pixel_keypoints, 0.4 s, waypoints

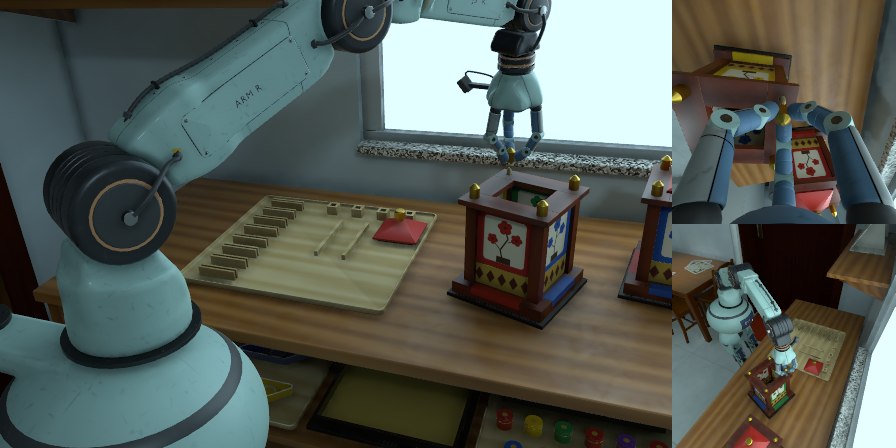R 310 -127 1160, 8 86 51, 89 -29 35, 11, tips 0 -15 147, 10 6 146, -11 6 146. Base. Camera 660, -6 -89 -45

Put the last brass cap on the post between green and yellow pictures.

R677296501669396503678391499t500508496i492493495m508495496
